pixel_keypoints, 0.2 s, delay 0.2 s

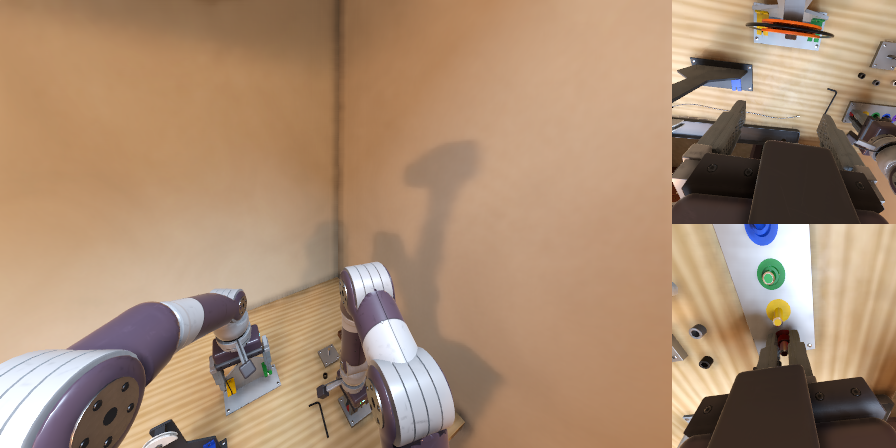R 46 546 676, 0 89 45, 52 38 -77, 15. L -220 362 548, 0 89 45, 90 -20 39, 94. Base. Camera 820, 0 -89 -45

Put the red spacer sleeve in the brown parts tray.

R516712480513743477517756487 L400670500433704500384735500 B500500500
